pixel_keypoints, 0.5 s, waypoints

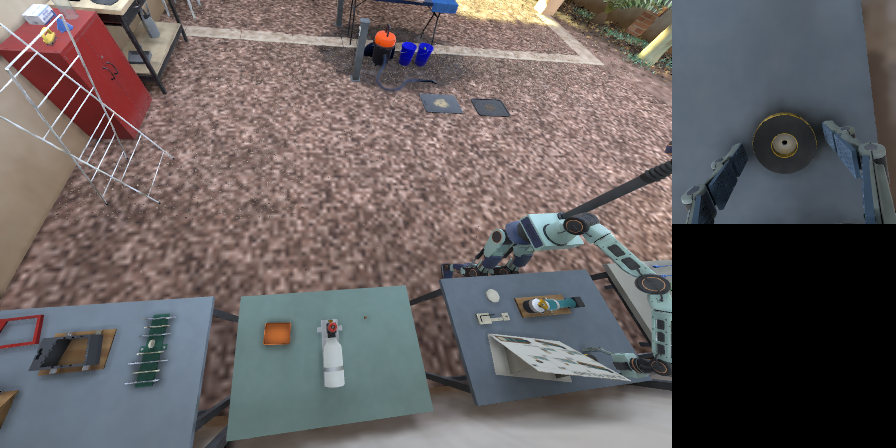R 1394 748 1214, -11 45 89, 10 89 -44, 100. Base. Camera 2117, 10 -46 -88

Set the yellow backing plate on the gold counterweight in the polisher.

R781707500750690494759717506 B500500500
